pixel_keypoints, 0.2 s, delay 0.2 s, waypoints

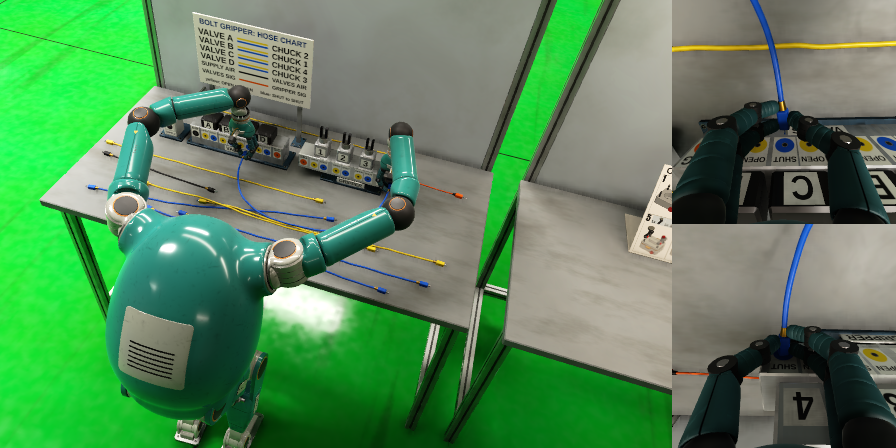R 180 -125 1830, -7 63 77, -97 -22 9, 6, tips 0 -12 145, 12 11 146, -12 12 147. L -320 -246 1889, -7 66 75, -93 -32 19, 7, tips 0 12 144, 12 -13 146, -12 -12 146. Base. Camera 1293, 8 -68 -73

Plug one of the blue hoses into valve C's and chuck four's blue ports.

R558406499555444499550443499t500518491i500486494m500483492 L405351500405390500410393500t500489495i500511496m500511496 B500500500
